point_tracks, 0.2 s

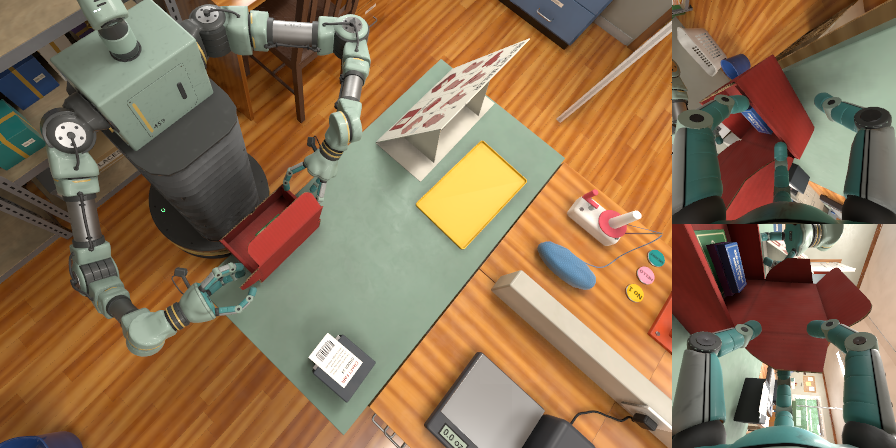R -225 131 900, 82 -48 31, 41 12 -90, 59, tips 0 -38 147, 33 19 146, -33 19 146. L -90 -87 1060, -48 64 60, 50 -37 78, 82, tips 0 47 147, 41 -29 146, -40 -29 146. Base. Camera 1919, 10 -29 -95
0: (195.4, 304.4, 0.863)
1: (239.0, 273.1, 0.936)
2: (245.0, 281.5, 0.864)
3: (0.000, -0.038, 0.147)
4: (0.033, 0.019, 0.146)
5: (-0.033, 0.019, 0.146)
10: (322.7, 161.1, 0.988)
11: (313.0, 187.0, 1.100)
12: (293.0, 198.0, 1.020)
13: (0.000, 0.047, 0.147)
14: (0.041, -0.029, 0.146)
15: (-0.040, -0.029, 0.146)
base: (0.000, 0.000, 0.000)

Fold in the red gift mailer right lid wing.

0: (195.5, 305.2, 0.864)
1: (239.0, 273.8, 0.937)
2: (245.1, 282.3, 0.865)
10: (320.9, 164.2, 0.997)
11: (310.9, 189.4, 1.105)
12: (293.7, 199.5, 1.039)
13: (0.000, 0.046, 0.147)
14: (0.039, -0.017, 0.147)
15: (-0.040, -0.019, 0.147)
